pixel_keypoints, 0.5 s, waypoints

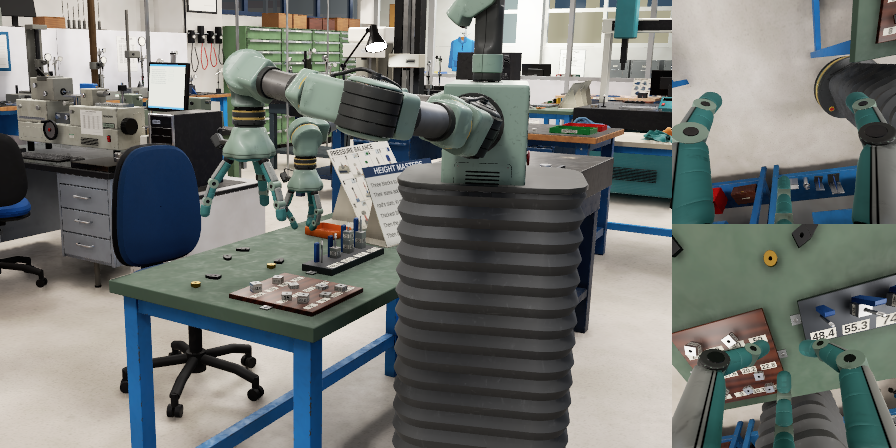R -82 -1 2077, -1 98 22, 98 -4 21, 39, tips 0 -27 147, 24 14 147, -24 14 147. L -157 -30 1422, -1 98 21, 22 -21 95, 142, tips 0 82 147, 71 -41 147, -71 -41 147. Base. Camera 582, 1 -98 -22

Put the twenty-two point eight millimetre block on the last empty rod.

R422456414408527418435528412i501500500m500500500 L413377499428462500399487500 B500500500
